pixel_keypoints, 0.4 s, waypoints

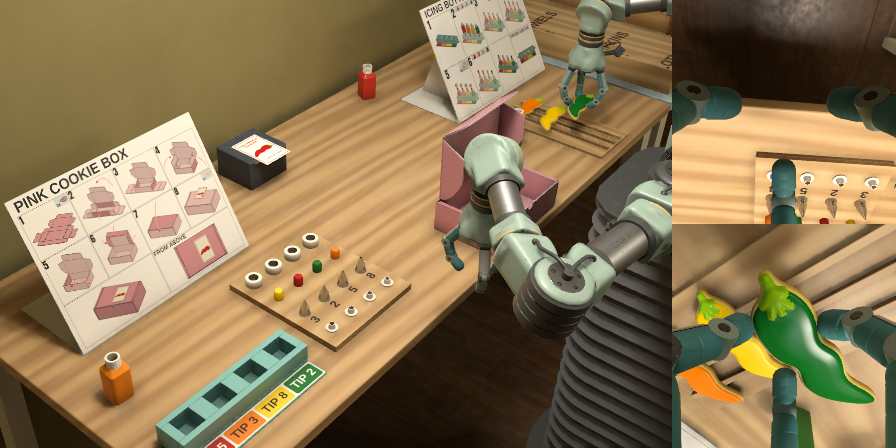R 606 -312 2197, -1 81 59, -18 58 -79, 44, tips 0 -30 146, 28 16 146, -24 14 146. L 251 88 1550, -1 81 59, -7 59 -81, 59, tips 0 38 139, 32 -19 139, -32 -19 139. Base. Camera 1123, 1 -81 -59

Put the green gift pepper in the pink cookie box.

R750242488737303485746317490t500505498i490493497m505499499 L648491500642597499639552501t500499500i500500500m500500499 B500500500
